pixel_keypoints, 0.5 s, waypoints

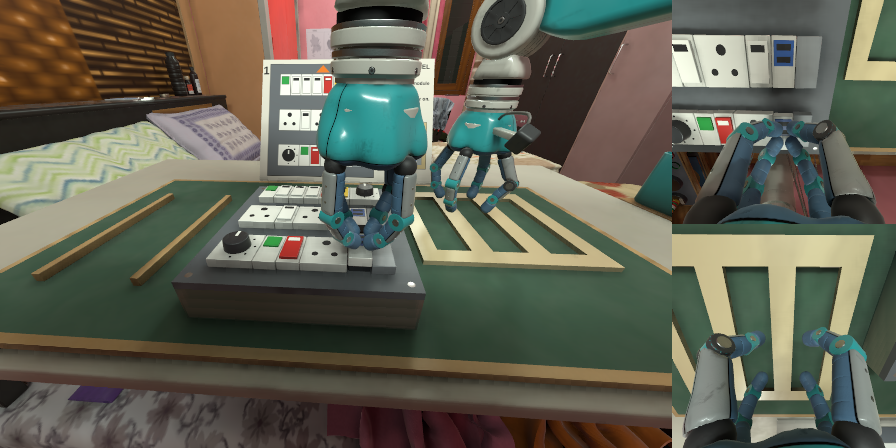R 201 -42 381, 0 86 51, -67 -38 64, 57, tips 0 -35 123, 35 0 123, 0 35 123, -35 0 123. L 25 9 232, -1 85 52, 74 -35 58, 10, tips 0 13 123, 11 0 122, 0 -10 122, -11 0 122. Camera 209, 0 -87 -50

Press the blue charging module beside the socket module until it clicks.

R649337499652472495601449503t500500500i501500499m500500500 L537290476550490530495532411t500522501i523500501m500476501r477500501
